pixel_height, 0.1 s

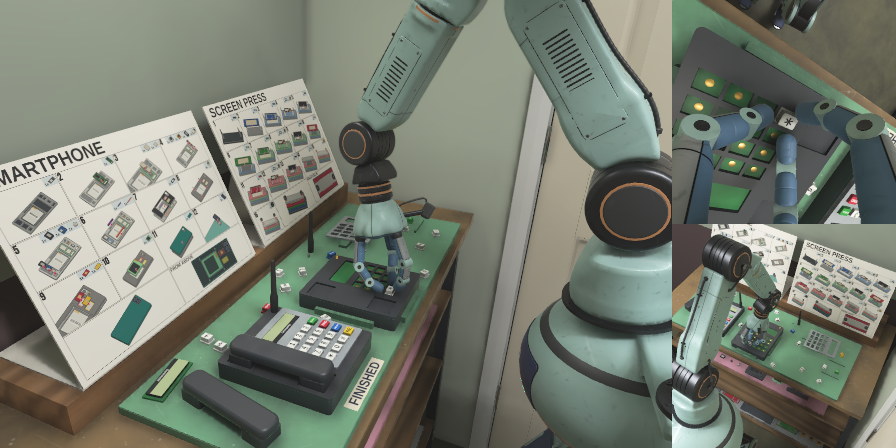R 104 468 785, 18 95 -26, -38 -17 -91, 22, tips 0 -18 146, 18 9 146, -15 11 146. Base. Camera 526, 1 41 91, 100 -2 0

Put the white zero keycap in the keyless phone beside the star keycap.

R392272070503504501501t500499500i500500500m500500500
